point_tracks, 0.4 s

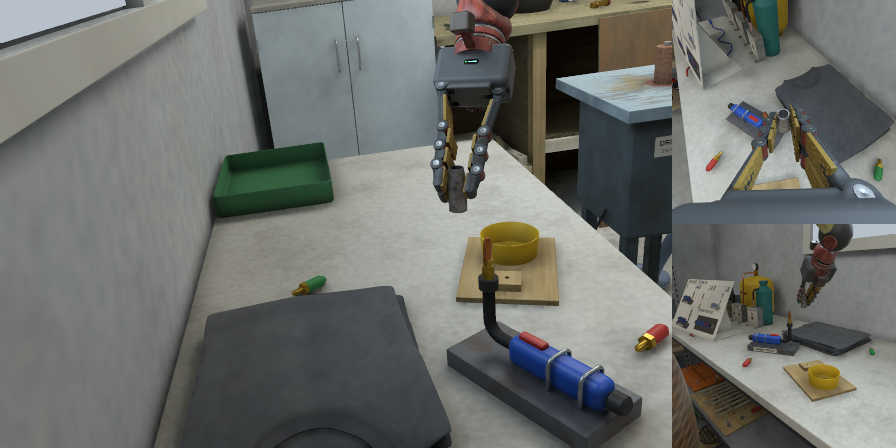R 143 -52 738, -21 91 -36, -91 -6 40, 19. Camera 1264, -12 -91 -40
0: (470.5, 93.7, 0.781)
1: (473.5, 179.6, 0.730)
2: (440.2, 178.7, 0.746)

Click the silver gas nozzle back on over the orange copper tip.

0: (499.0, 102.0, 0.733)
1: (496.0, 194.1, 0.685)
2: (477.2, 193.5, 0.693)
